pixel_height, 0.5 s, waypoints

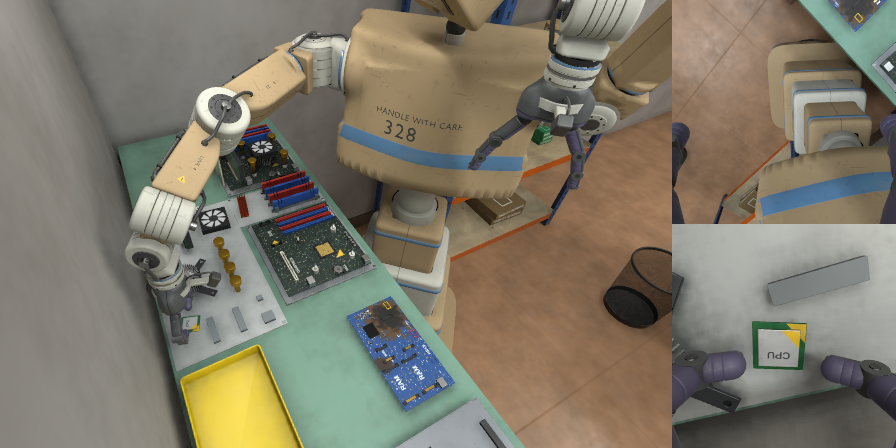R -277 707 415, 0 100 0, 17 0 -98, 45, tips 0 -31 130, 0 30 130. L 307 367 490, 0 100 0, -96 0 29, 126, tips 0 75 146, 0 -74 147. Base. Camera 719, 2 71 71, 100 -3 0

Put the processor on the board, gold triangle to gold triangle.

R188321010500498500499t500500500i500500500 L524171352500500500500 B500500500
